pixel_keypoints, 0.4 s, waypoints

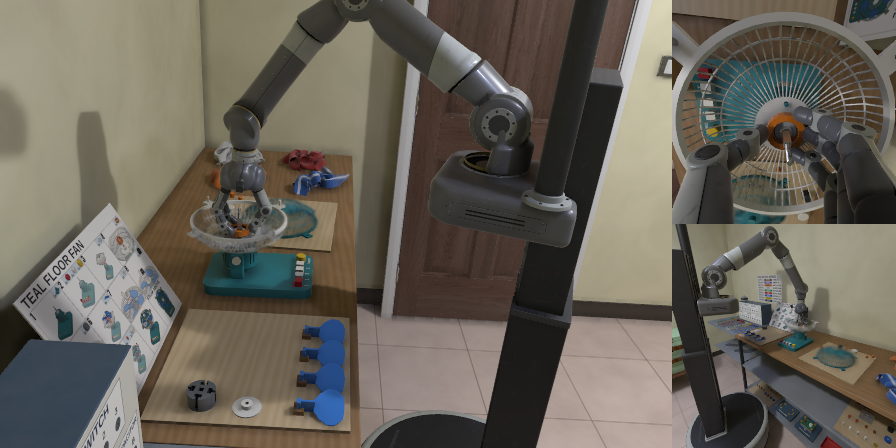R -247 0 1499, -11 91 40, -99 -10 -5, 44, tips 0 -32 175, 30 20 176, 0 35 179, -30 18 176. Base. Camera 805, 6 -91 -42

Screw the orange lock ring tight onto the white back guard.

R405436496409505487399494511t500521493i500493497m500476493r500494498 B500500500
